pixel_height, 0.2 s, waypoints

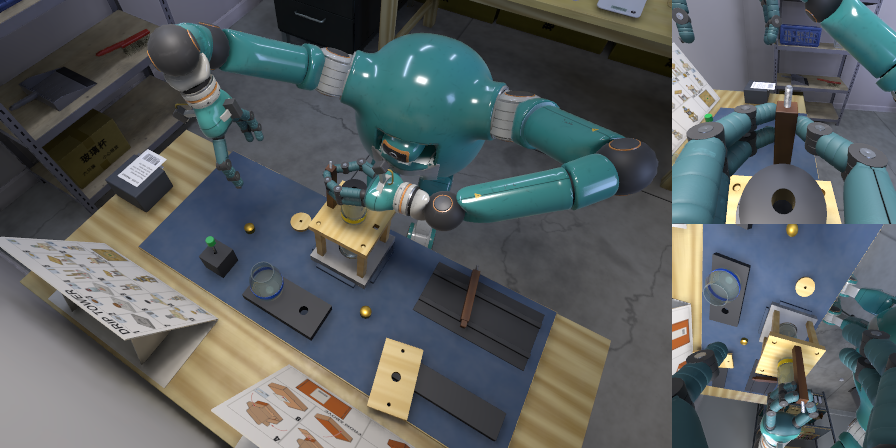R -192 601 533, 25 97 -4, 15 0 99, 100, tips 0 -59 145, 12 58 147, -12 58 147. L -22 654 528, -85 16 50, 51 -1 86, 11, tips 0 16 145, 12 -12 146, -12 -13 146. Base. Camera 943, -2 85 53, 100 3 0

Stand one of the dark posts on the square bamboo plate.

R244156342500500500501t500500500i500500500m500500500 L333176282500500500489t500471484i500523488m500523489 B500500500
